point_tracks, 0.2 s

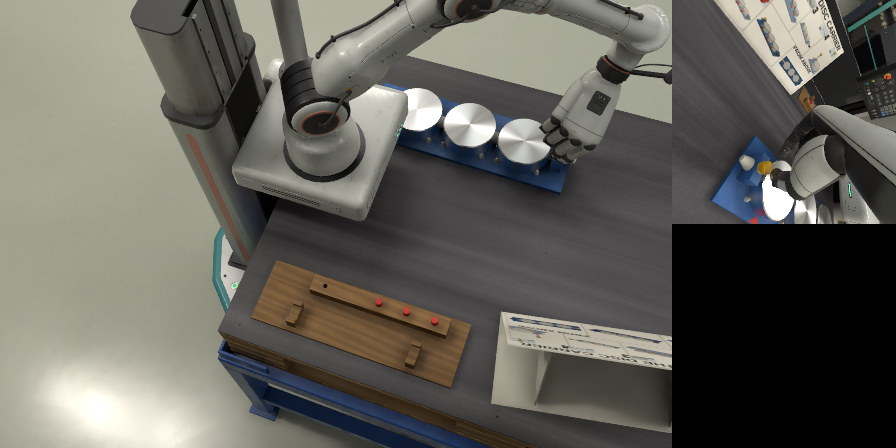R 476 -170 1690, -25 26 93, -37 87 -34, 12, tips 22 43 176, 22 92 177, 9 62 104, -14 57 93, -30 55 84. Base. Camera 1748, -9 -43 -90
0: (591.0, 121.1, 1.578)
1: (562.2, 136.1, 1.695)
2: (558.0, 148.9, 1.684)
3: (0.022, 0.043, 0.176)
4: (0.022, 0.092, 0.177)
5: (0.009, 0.062, 0.104)
6: (-0.014, 0.057, 0.093)
7: (-0.030, 0.055, 0.084)
base: (0.000, 0.000, 0.000)

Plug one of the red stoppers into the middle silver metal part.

0: (584.6, 129.8, 1.560)
1: (553.5, 144.1, 1.676)
2: (549.6, 155.8, 1.666)
3: (0.022, 0.047, 0.176)
4: (0.022, 0.089, 0.177)
5: (0.009, 0.062, 0.103)
6: (-0.014, 0.057, 0.092)
7: (-0.030, 0.055, 0.083)
